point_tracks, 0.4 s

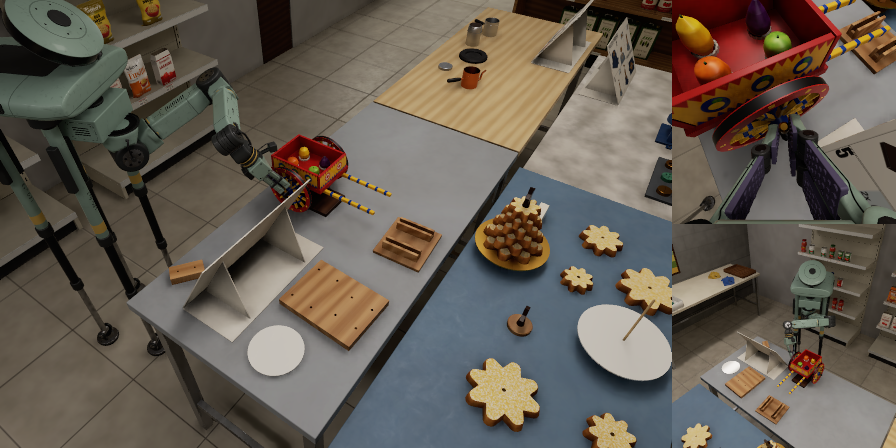R -176 -126 1545, 53 45 72, 42 59 -68, 10. Base. Camera 1140, 0 -71 -70
0: (255.6, 163.1, 1.459)
1: (278.2, 181.0, 1.555)
2: (281.5, 186.0, 1.535)
base: (0.000, 0.000, 0.000)

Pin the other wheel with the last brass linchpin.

0: (255.8, 163.7, 1.461)
1: (277.9, 180.4, 1.561)
2: (282.4, 187.5, 1.532)
